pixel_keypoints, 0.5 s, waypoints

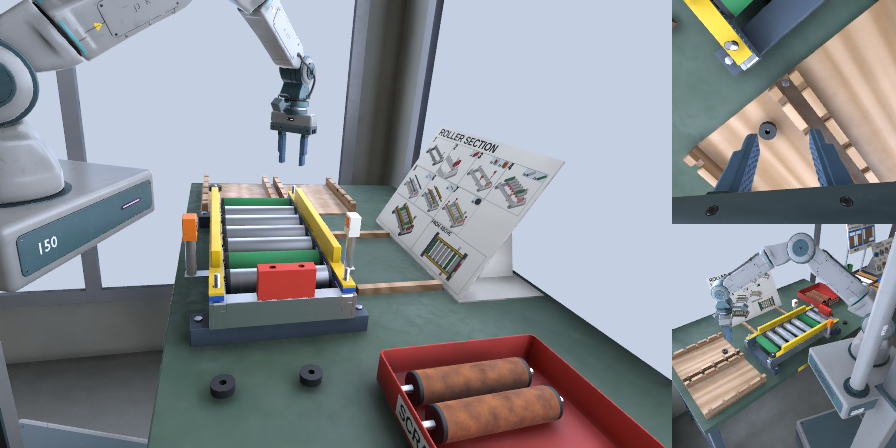R -117 -170 1094, -9 93 35, -95 -19 25, 46. Base. Camera 367, 9 -93 -34

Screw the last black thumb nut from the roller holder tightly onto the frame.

R471378555479441575458444531 B500500500
